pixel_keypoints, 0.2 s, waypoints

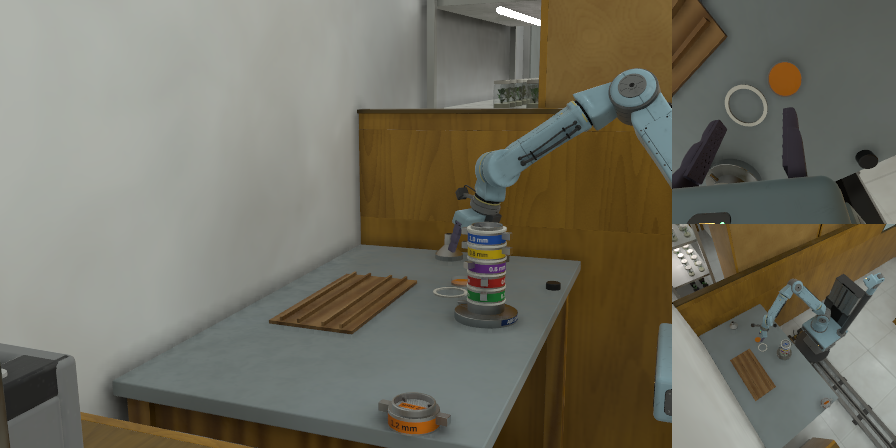R 325 44 1793, -22 87 44, 77 -12 62, 64. Base. Camera 505, -2 -98 -19

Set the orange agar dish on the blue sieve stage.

R648481517622551519646542516 B500500500
